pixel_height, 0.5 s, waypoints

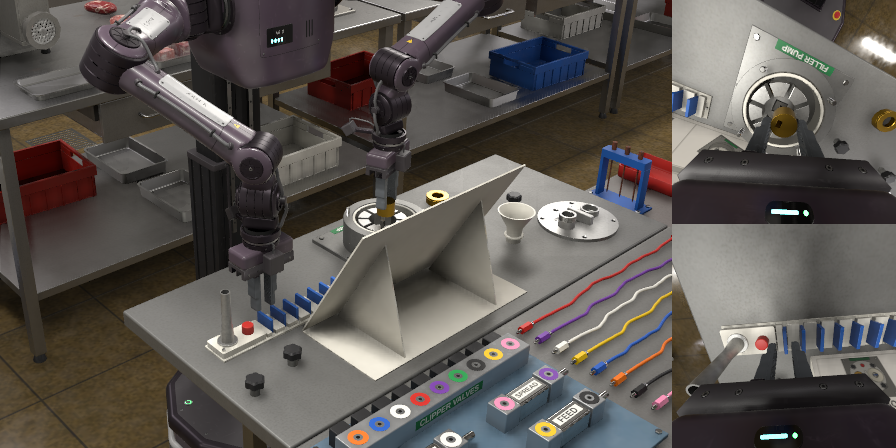R -120 946 1418, 0 100 -1, 74 0 67, 21. L 117 900 1734, 1 100 0, 48 0 88, 37. Base. Camera 1013, 1 49 87, 100 -1 0

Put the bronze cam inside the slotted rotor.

R262299067500500500500 L386200108500505500464 B500500500
